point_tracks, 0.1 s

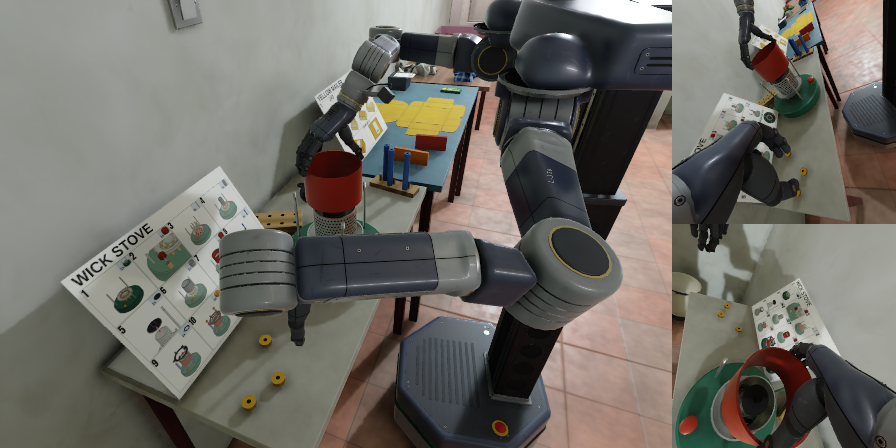R -9 -134 871, 4 80 59, -89 30 -35, 96, tips 17 -26 116, 21 120 116, 4 118 119, -12 114 117, -28 109 99. L -53 142 547, 4 80 59, 6 59 -80, 39, tips 15 -20 124, 23 -73 126, 6 -74 126, -10 -40 65, -21 -39 60. Base. Camera 700, -4 -80 -59
0: (328.2, 114.3, 0.800)
1: (352.9, 158.7, 0.891)
2: (308.2, 171.3, 0.851)
3: (0.017, -0.026, 0.116)
4: (0.021, 0.120, 0.116)
5: (0.004, 0.118, 0.119)
6: (-0.012, 0.114, 0.117)
7: (-0.028, 0.109, 0.099)
10: (289.5, 258.9, 0.476)
11: (298.3, 337.5, 0.524)
12: (299.0, 305.0, 0.571)
13: (0.015, -0.020, 0.124)
14: (0.023, -0.073, 0.126)
15: (0.006, -0.074, 0.126)
16: (-0.010, -0.040, 0.065)
17: (-0.021, -0.039, 0.060)
base: (0.000, 0.000, 0.000)

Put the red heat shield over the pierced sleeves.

0: (328.1, 119.1, 0.806)
1: (352.7, 162.7, 0.898)
2: (308.3, 175.4, 0.858)
3: (0.012, -0.015, 0.120)
4: (0.020, 0.099, 0.123)
5: (0.005, 0.102, 0.123)
6: (-0.011, 0.106, 0.120)
10: (289.4, 259.0, 0.476)
11: (298.1, 337.6, 0.524)
12: (299.0, 305.1, 0.571)
13: (0.014, -0.019, 0.124)
